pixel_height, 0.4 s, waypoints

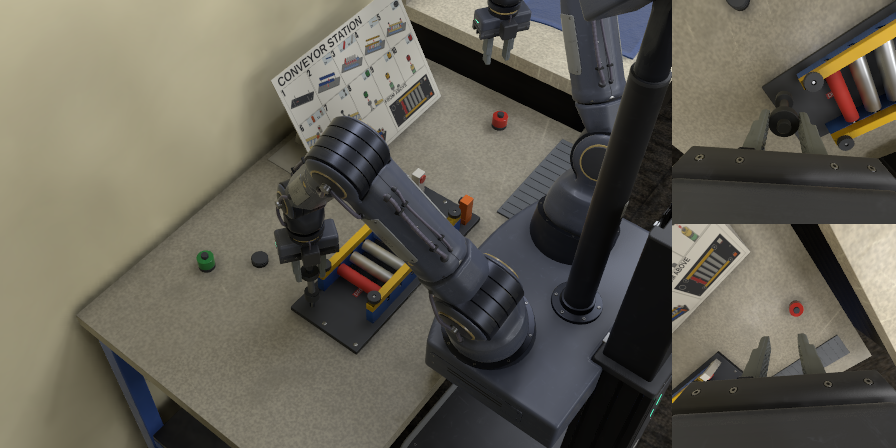R 311 1230 1479, 0 100 0, 96 0 28, 34. L -93 1323 971, 0 100 0, 97 0 23, 35. Base. Camera 1447, -3 77 64, 100 3 0

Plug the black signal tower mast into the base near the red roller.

R495055217 L309279101500500500490 B500500500
